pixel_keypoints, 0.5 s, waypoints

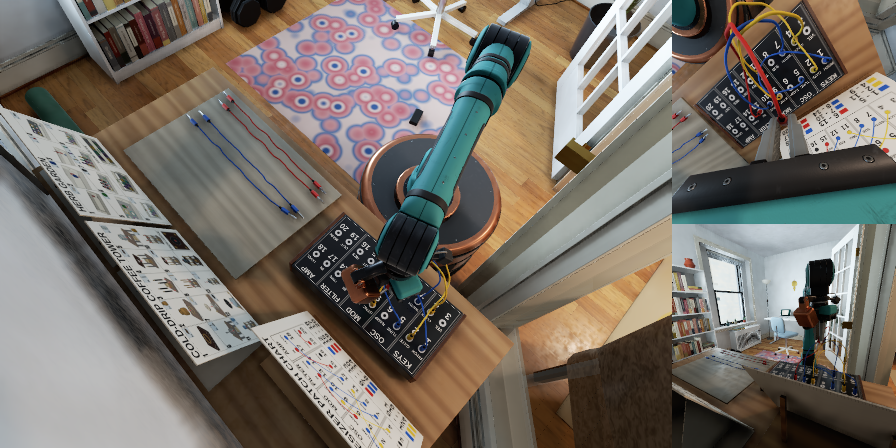R 118 127 872, 1 42 91, 37 84 -40, 12. Base. Camera 1113, 6 -44 -89

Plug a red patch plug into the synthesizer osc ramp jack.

R538618603551613586556625593 B500500500
